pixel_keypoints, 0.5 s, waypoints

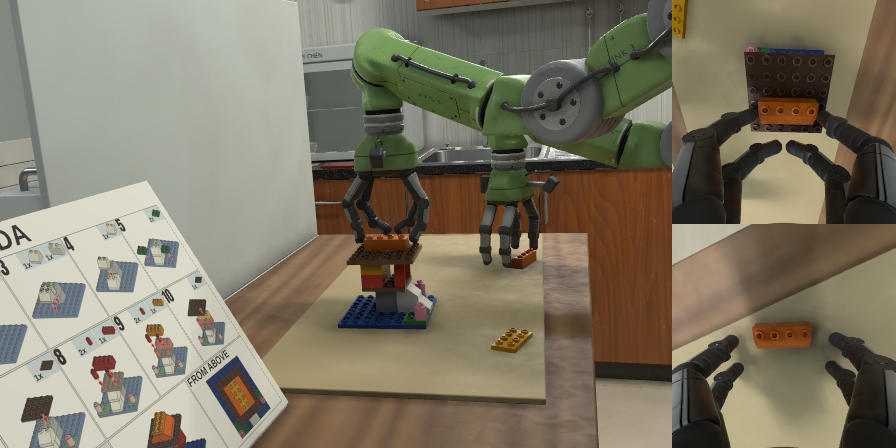R 316 47 1303, 8 98 20, -61 21 -77, 99, tips 18 -57 147, 18 58 147, -18 58 147, -18 -58 147. L 83 11 1097, 8 98 20, -97 3 26, 65, tips 18 44 146, 18 -37 146, -18 -9 141, -18 10 141. Base. Camera 366, -8 -98 -20

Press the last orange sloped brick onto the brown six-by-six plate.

R671440500685527497660548503t500509500i500494500m500494500r500506500 L548388499522508500584505497t500504500i500494500m500466505r500533505 B500500500
